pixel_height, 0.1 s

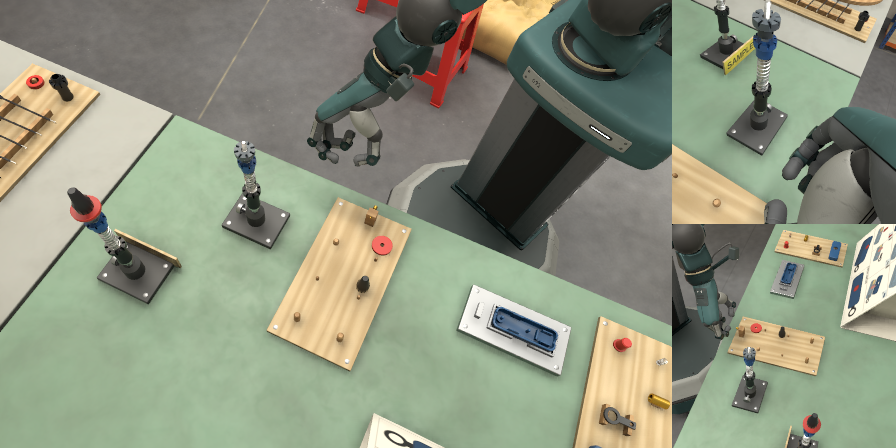R 56 588 403, 14 86 -49, -89 33 32, 13, tips 17 27 106, 17 65 108, 6 43 74. Camera 718, 6 89 46, 100 -7 0

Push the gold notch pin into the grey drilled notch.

R359173101500504494499t500501500i500498499m500500500
